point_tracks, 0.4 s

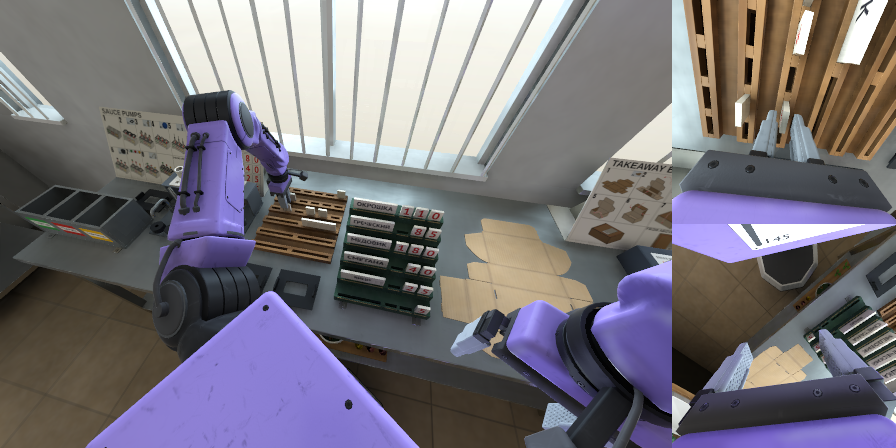R 197 179 260, 0 63 78, -73 -53 43, 94. L -199 -85 881, 0 63 78, -21 76 -62, 22. Base. Head 43 51. Camera 695, 0 -63 -78
0: (600.5, 362.2, 0.166)
1: (562.1, 422.0, 0.235)
2: (457.5, 339.9, 0.284)
10: (278.5, 177.3, 0.788)
11: (282.6, 205.2, 0.868)
12: (286.3, 197.7, 0.894)
base: (0.000, 0.000, 0.000)
head: (0.753, 0.892)

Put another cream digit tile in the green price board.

0: (600.4, 361.9, 0.166)
1: (562.1, 421.9, 0.235)
2: (457.5, 339.8, 0.284)
10: (279.3, 180.5, 0.799)
11: (283.3, 207.7, 0.880)
12: (287.0, 200.2, 0.905)
